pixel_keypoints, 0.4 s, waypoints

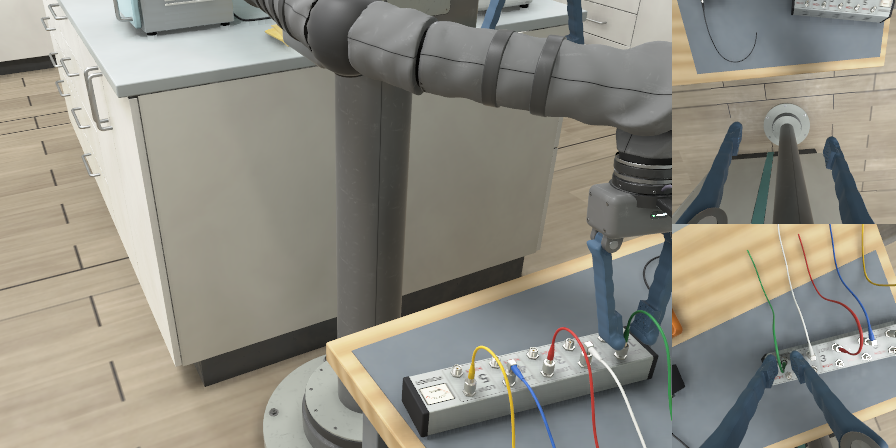R 310 113 722, 5 93 36, -98 11 -16, 20. L 253 -216 901, 1 86 52, -98 11 -17, 124. Camera 546, -1 -86 -52

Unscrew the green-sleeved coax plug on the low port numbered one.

R805522515795677507776673520 L702127500
